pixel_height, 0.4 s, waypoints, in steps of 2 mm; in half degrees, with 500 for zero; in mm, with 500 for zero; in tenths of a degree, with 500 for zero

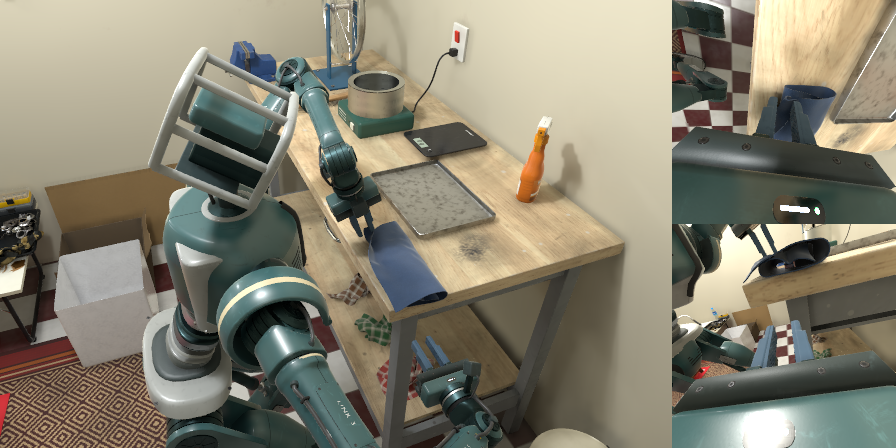R 171 829 665, -34 0 94, 94 0 34, 22. L 59 725 926, 28 95 11, 89 -30 33, 20. Base. Camera 1647, -1 61 79, 100 1 0

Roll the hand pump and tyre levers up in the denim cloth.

L363224466500500498510 B500500500
